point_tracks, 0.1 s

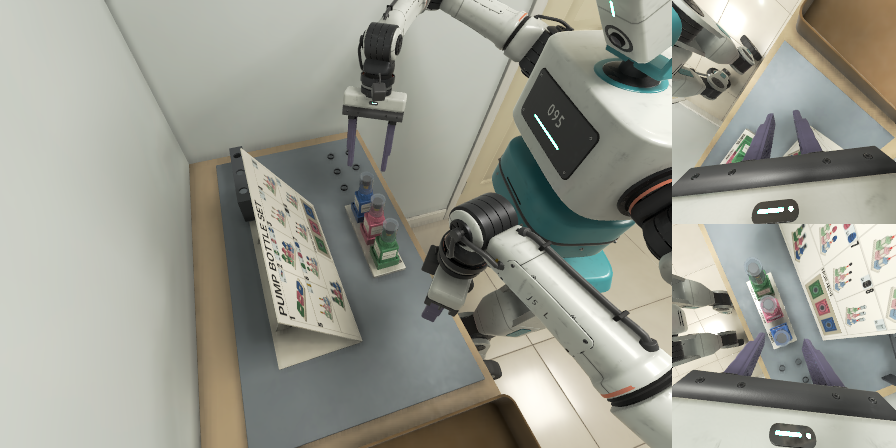R 76 -149 775, -4 76 65, -97 -18 14, 70. L 183 151 601, 1 59 81, -46 72 -52, 35. Base. Camera 754, -1 -59 -81
0: (372.2, 112.9, 0.696)
1: (384.7, 164.3, 0.769)
2: (348.1, 158.6, 0.781)
10: (449.8, 273.8, 0.504)
11: (427.7, 316.1, 0.587)
12: (436.4, 291.3, 0.615)
base: (0.000, 0.000, 0.000)

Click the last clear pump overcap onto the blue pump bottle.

0: (366.6, 91.6, 0.657)
1: (381.0, 145.7, 0.736)
2: (342.9, 140.3, 0.749)
10: (449.8, 273.7, 0.504)
11: (427.7, 316.0, 0.587)
12: (436.4, 291.3, 0.615)
